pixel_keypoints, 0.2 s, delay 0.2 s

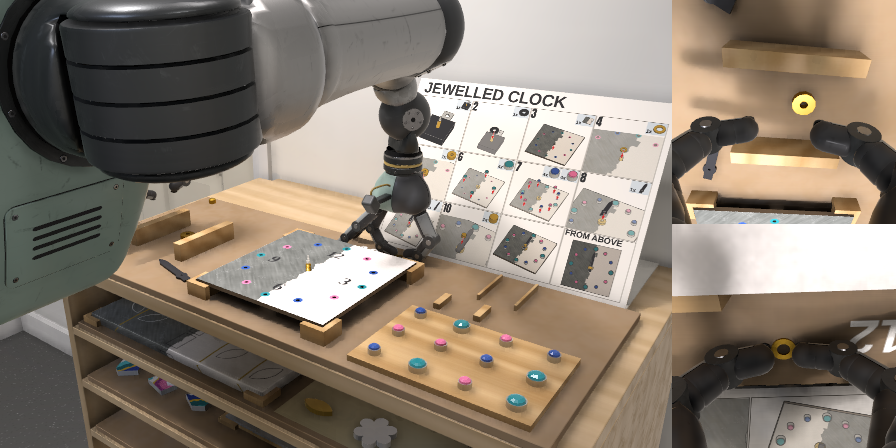R 103 54 1102, 1 93 37, -83 -20 52, 10, tips 0 -15 129, 23 101 130, 0 13 130, -23 103 129. L -292 -49 1155, 1 93 37, 59 -30 75, 32, tips 0 26 129, 23 -100 131, 0 -24 131, -23 -102 130. Base. Camera 465, -1 -93 -36

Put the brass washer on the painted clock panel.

R564445501568553503556548498t500502499i500499501m500495499r500498502 L320352500338451499317461502t500500500i500497497m500500500r500498499 B500500500
